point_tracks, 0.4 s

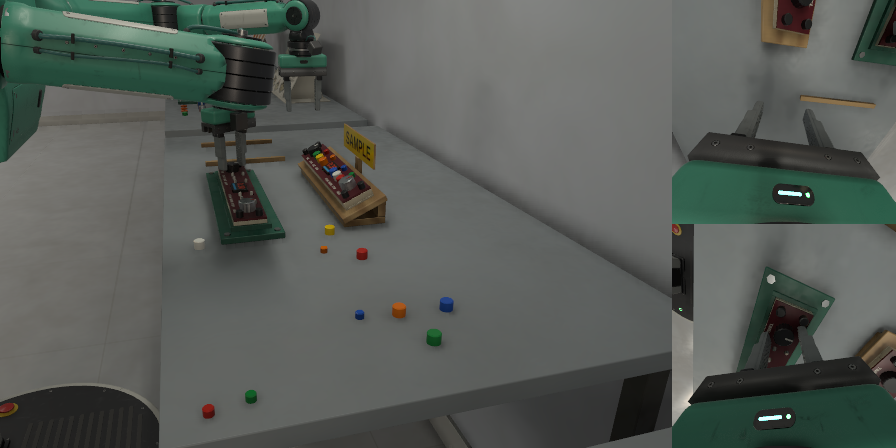R -229 -136 1215, 0 93 37, 66 -28 70, 41. L -81 -291 1360, 0 93 38, -98 8 -20, 60. Base. Camera 1179, 0 -93 -37
0: (227.0, 106.2, 1.171)
1: (219.8, 163.9, 1.194)
2: (241.8, 158.4, 1.236)
10: (301.2, 54.0, 1.315)
11: (286.1, 105.3, 1.353)
12: (318.1, 104.2, 1.368)
base: (0.000, 0.000, 0.000)

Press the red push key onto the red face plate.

0: (226.3, 95.7, 1.161)
1: (218.5, 154.2, 1.183)
2: (241.7, 148.8, 1.228)
10: (301.0, 53.6, 1.315)
11: (286.0, 105.0, 1.352)
12: (318.0, 103.8, 1.368)
